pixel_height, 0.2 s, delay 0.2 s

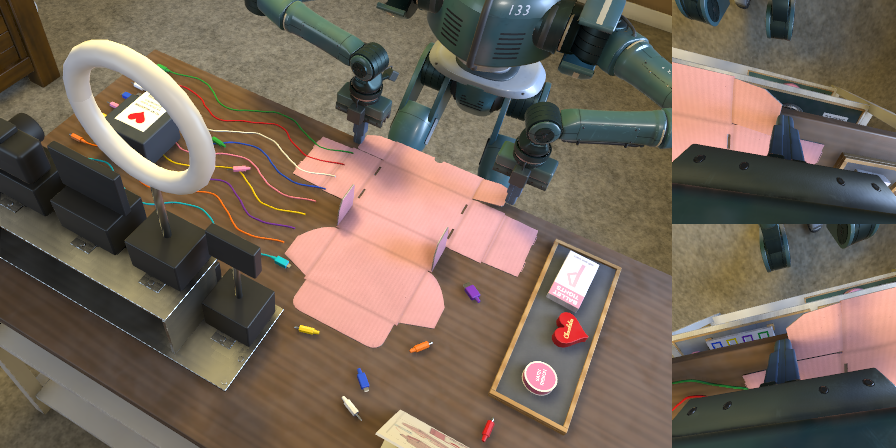R 113 995 1022, -1 100 0, 87 1 -50, 0. L 427 980 848, 0 100 -1, 87 -1 -48, 0. Base. Camera 1007, 5 79 61, 100 -6 0

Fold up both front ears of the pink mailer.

R359136011500500499500 L503181060500500501501 B500500500
